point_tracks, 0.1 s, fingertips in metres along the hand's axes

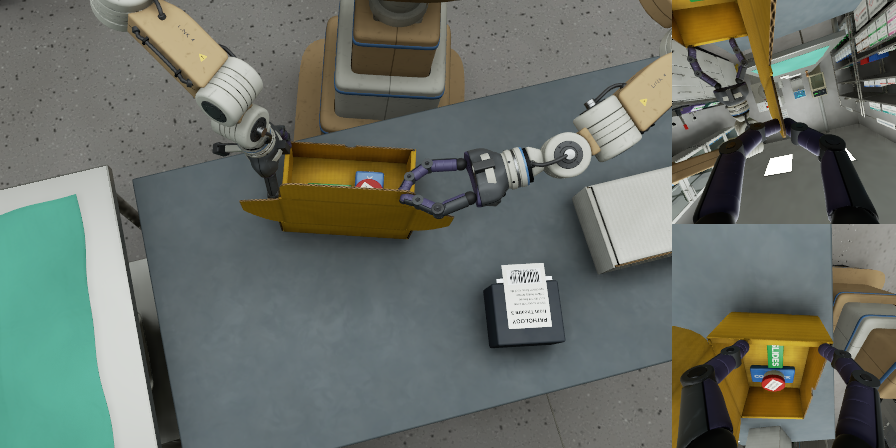R -94 -99 1245, 21 24 95, 5 -97 23, 82, tips 0 -49 146, 0 49 147. L 110 -44 1035, -96 24 16, 14 88 -46, 0, tips 0 4 145, 0 -10 145. Base. Camera 1280, 0 -24 -97
0: (263.1, 146.4, 1.131)
1: (281.4, 195.8, 1.233)
2: (285.5, 142.7, 1.256)
3 thumb: (0.000, -0.049, 0.146)
4 index: (0.000, 0.049, 0.147)
10: (485.4, 174.7, 1.017)
11: (408.4, 200.1, 1.031)
12: (405.9, 188.8, 1.040)
13 thumb: (0.000, 0.004, 0.145)
14 index: (0.000, -0.010, 0.145)
base: (0.000, 0.000, 0.000)

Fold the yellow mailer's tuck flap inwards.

0: (263.5, 147.6, 1.139)
1: (281.4, 197.1, 1.241)
2: (285.5, 143.8, 1.265)
3 thumb: (0.000, -0.052, 0.146)
4 index: (0.000, 0.048, 0.148)
10: (485.6, 168.2, 1.022)
11: (408.5, 192.0, 1.033)
12: (406.8, 183.3, 1.048)
13 thumb: (0.000, -0.016, 0.133)
14 index: (0.000, 0.017, 0.129)
